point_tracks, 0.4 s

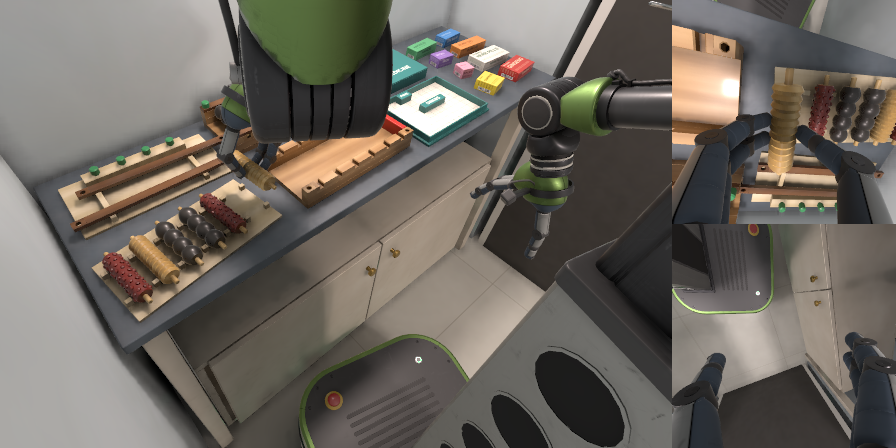R 322 -7 746, -16 50 85, -49 -79 37, 126, tips 0 -75 146, 12 74 147, -12 74 147. L -150 -102 684, -13 72 68, -65 46 -61, 25, tips 0 21 145, 12 -21 147, -12 -21 147. Base. Camera 1350, 5 -65 -76
0: (542.5, 182.2, 0.644)
1: (530.1, 250.5, 0.719)
2: (479.9, 190.1, 0.773)
3: (0.000, -0.075, 0.146)
4: (0.012, 0.074, 0.147)
5: (-0.012, 0.074, 0.147)
10: (247.9, 100.7, 0.602)
11: (238.8, 169.6, 0.671)
12: (258.9, 160.2, 0.698)
13: (0.000, 0.021, 0.145)
14: (0.012, -0.021, 0.147)
15: (-0.012, -0.021, 0.147)
base: (0.000, 0.000, 0.000)

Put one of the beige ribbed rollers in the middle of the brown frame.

0: (542.4, 182.1, 0.644)
1: (530.0, 250.3, 0.720)
2: (479.9, 190.0, 0.774)
10: (297.9, 78.7, 0.636)
11: (293.5, 142.5, 0.719)
12: (305.6, 135.7, 0.734)
13: (0.000, 0.010, 0.141)
14: (0.012, -0.011, 0.144)
15: (-0.012, -0.011, 0.144)
